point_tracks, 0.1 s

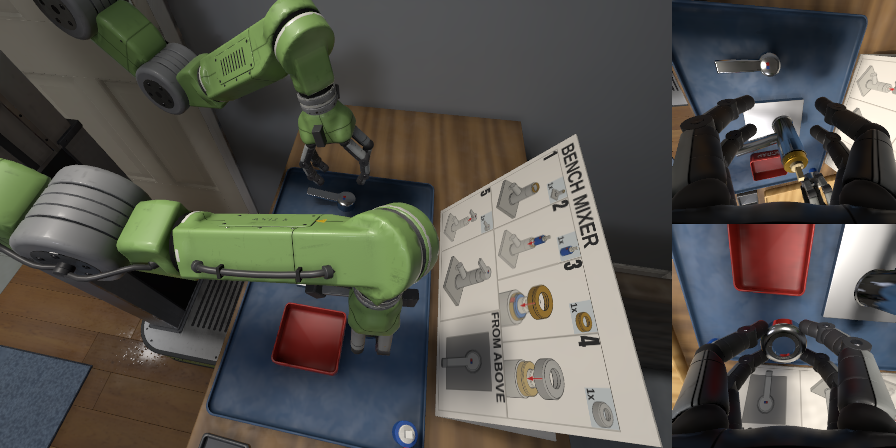R 54 155 519, 2 52 85, 8 -85 52, 31, tips 19 -23 146, 18 24 146, -18 25 146, -18 -26 146. L 11 -100 623, 24 60 77, 95 2 -32, 65, tips 19 41 146, 18 -40 147, -18 -41 147, -18 40 146. Base. Camera 1463, -4 -52 -85
0: (374.5, 294.2, 0.416)
1: (367.9, 335.4, 0.505)
2: (368.8, 303.4, 0.532)
3: (0.019, -0.023, 0.146)
4: (0.018, 0.024, 0.146)
5: (-0.018, 0.025, 0.146)
6: (-0.018, -0.026, 0.146)
10: (324.1, 118.8, 0.531)
11: (361.9, 170.5, 0.609)
12: (320.2, 171.7, 0.636)
13: (0.019, 0.041, 0.146)
14: (0.018, -0.040, 0.147)
15: (-0.018, -0.041, 0.147)
16: (-0.018, 0.040, 0.146)
base: (0.000, 0.000, 0.000)

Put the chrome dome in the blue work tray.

0: (375.3, 319.2, 0.449)
1: (369.2, 349.0, 0.542)
2: (370.9, 327.1, 0.561)
3: (0.019, -0.006, 0.139)
4: (0.018, -0.002, 0.136)
5: (-0.018, -0.001, 0.136)
6: (-0.018, 0.001, 0.136)
10: (321.0, 114.8, 0.511)
11: (358.7, 174.5, 0.581)
12: (321.1, 165.5, 0.623)
13: (0.018, 0.041, 0.146)
15: (-0.018, -0.040, 0.147)
16: (-0.018, 0.041, 0.146)
